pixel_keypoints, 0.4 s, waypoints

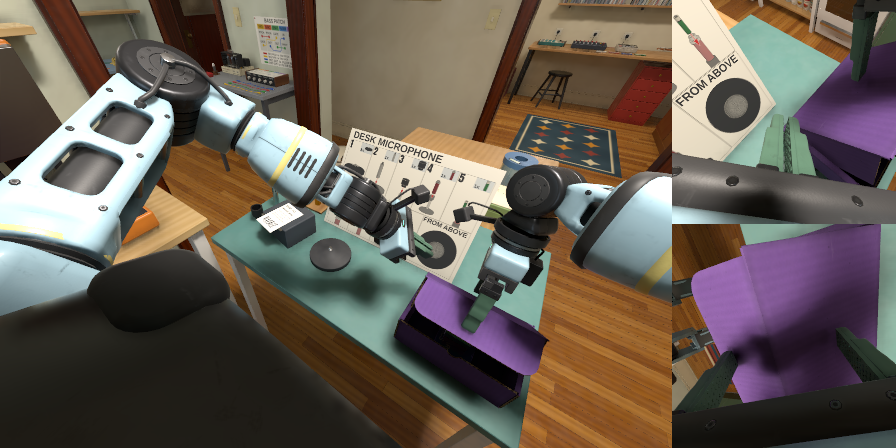R 241 137 450, -20 87 45, 57 -27 77, 107. L 190 56 556, 75 45 48, -9 80 -59, 4. Base. Head 37 42. Camera 1378, 0 -74 -67

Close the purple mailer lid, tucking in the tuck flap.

R673531500632648506643594496 L551500503588547499586529506 B500500500
